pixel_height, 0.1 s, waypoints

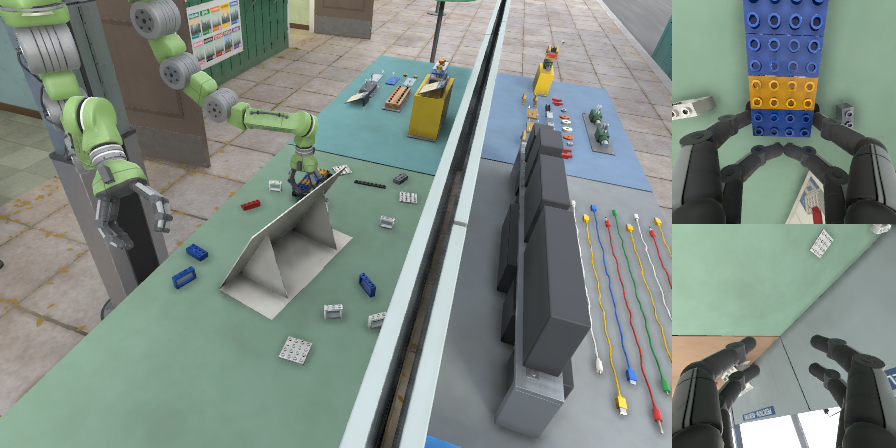R -352 523 625, 45 67 -59, 89 -34 29, 60, tips 18 -38 146, 18 38 147, -18 38 147, -18 -38 147. L -80 831 1277, -1 100 0, 94 1 -34, 62, tips 18 37 146, 18 -42 147, -18 -8 140, -18 7 140. Base. Camera 880, 3 61 79, 100 -5 0

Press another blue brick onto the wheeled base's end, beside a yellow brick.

R142233357500500500499t500500500i500500500m500500500r500500500 L303189049500500500524t500515501i500487500m500469506r500531506 B500500500
